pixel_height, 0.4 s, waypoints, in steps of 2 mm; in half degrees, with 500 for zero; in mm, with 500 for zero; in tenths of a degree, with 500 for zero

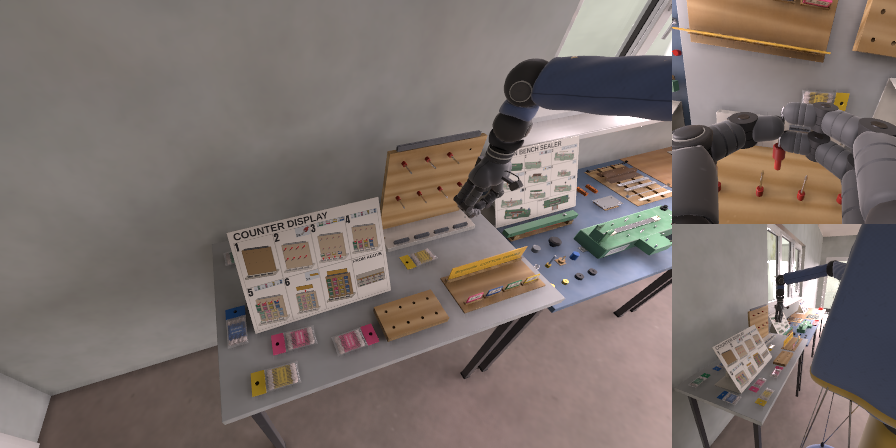R 396 588 645, -1 100 1, -92 0 -40, 0, tips 0 -12 158, 15 8 160, -15 7 159. Base. Camera 1596, 0 70 71, 100 0 0

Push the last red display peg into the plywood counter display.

R485175532501502499500t500504499i500495498m500499499 B500500500
